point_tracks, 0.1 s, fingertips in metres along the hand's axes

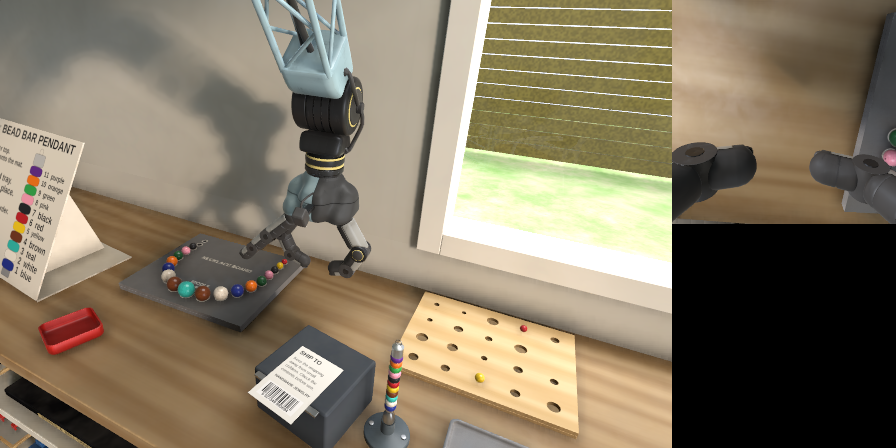R -30 75 707, -7 89 45, -93 -22 30, 34, tips 0 -30 158, 30 124 157, 0 27 160, -30 122 159. Camera 480, 3 -90 -44
0: (321.4, 203.2, 0.652)
1: (332.2, 270.6, 0.699)
2: (303.6, 262.7, 0.715)
3 thumb: (0.000, -0.030, 0.158)
4 index: (0.030, 0.124, 0.157)
5 middle: (0.000, 0.027, 0.160)
6 ring: (-0.030, 0.122, 0.159)

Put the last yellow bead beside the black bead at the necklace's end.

0: (351.8, 213.2, 0.627)
1: (361.0, 282.5, 0.673)
2: (330.6, 274.0, 0.689)
4 index: (0.030, 0.124, 0.158)
6 ring: (-0.030, 0.125, 0.156)
